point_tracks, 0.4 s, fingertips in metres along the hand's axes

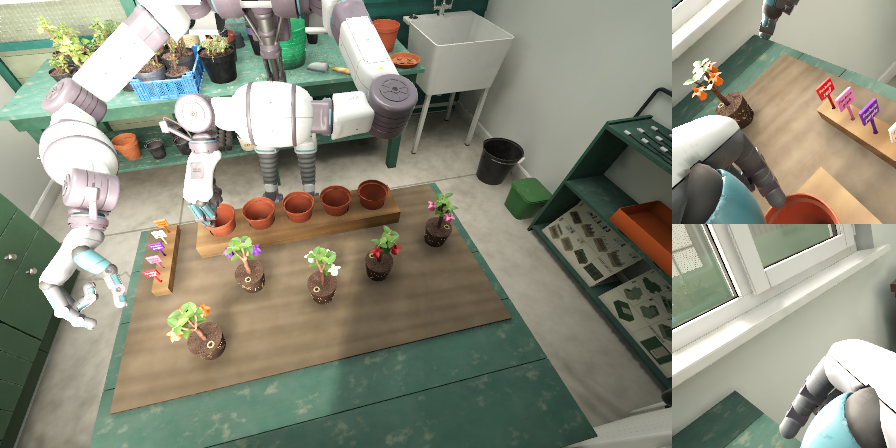R -461 170 604, 56 81 15, -69 56 -46, 21, tips 22 29 153, 22 87 155, 9 54 93. L -328 -38 820, 3 52 85, 4 -86 52, 34, tips 21 -20 153, 22 -96 155, 9 -54 92. Base. Camera 733, -1 -64 -76
0: (60.4, 260.4, 0.586)
1: (113.0, 301.6, 0.613)
2: (91.3, 315.9, 0.594)
3 thumb: (0.022, 0.029, 0.153)
4 index: (0.022, 0.087, 0.155)
5 middle: (0.009, 0.054, 0.093)
10: (194.1, 180.6, 0.717)
11: (215.5, 200.8, 0.834)
12: (210.5, 217.6, 0.806)
13 thumb: (0.021, -0.020, 0.153)
14 index: (0.022, -0.096, 0.155)
15 middle: (0.009, -0.054, 0.092)
base: (0.000, 0.000, 0.000)

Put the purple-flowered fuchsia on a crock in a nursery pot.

0: (75.0, 250.5, 0.596)
1: (125.7, 292.0, 0.622)
2: (104.2, 305.8, 0.603)
3 thumb: (0.022, 0.030, 0.153)
4 index: (0.022, 0.088, 0.155)
10: (214.5, 172.9, 0.677)
11: (231.6, 196.0, 0.793)
12: (226.6, 212.3, 0.766)
13 thumb: (0.021, -0.023, 0.153)
14 index: (0.022, -0.092, 0.155)
